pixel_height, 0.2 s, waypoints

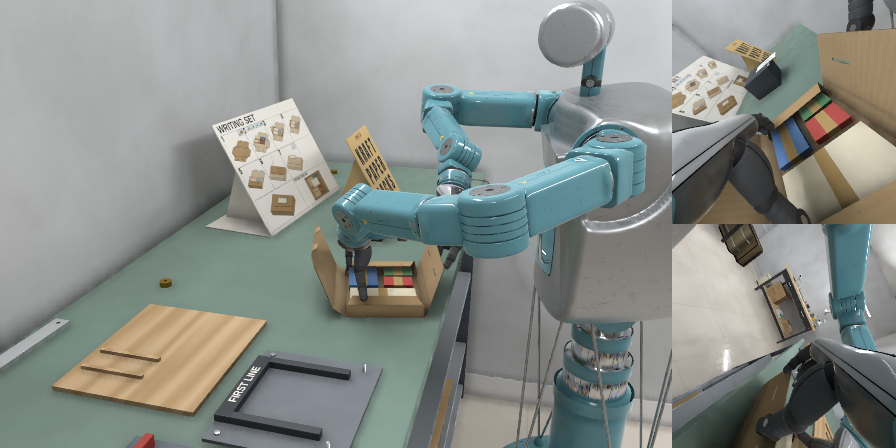R 202 493 1139, -33 92 -20, 5 -19 -98, 49, tips 15 3 124, 15 91 126, 6 44 74. L 41 562 1165, 0 100 0, 8 0 -100, 96, tips 15 36 106, 21 -130 107, 4 -131 108. Base. Camera 583, 0 35 94, 100 1 0

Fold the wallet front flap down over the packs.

R430254097500500500501t500500500m500500500 L358284020500500500500t500499501i500501501m500500500 B500500500
